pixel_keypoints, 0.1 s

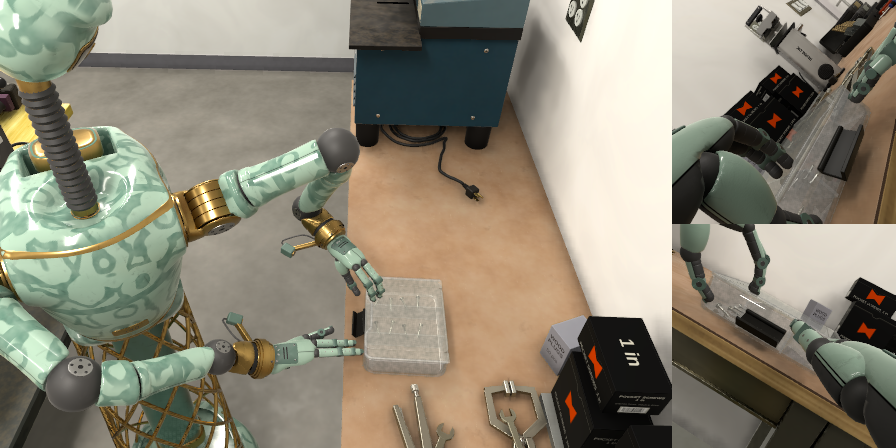R -36 245 1008, 37 39 84, 92 -25 -28, 24, tips 47 87 63, 22 118 84, 4 129 86. L 55 131 1052, 39 87 30, -56 -3 83, 43, tips 13 -12 105, 18 -67 105, 3 -69 106. Camera 856, 0 -73 -68

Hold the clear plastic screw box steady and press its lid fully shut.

R458680498474703499498697497t500500500i500502497m499500500 L501526499521601497536606509t500500500i500503500m500508499
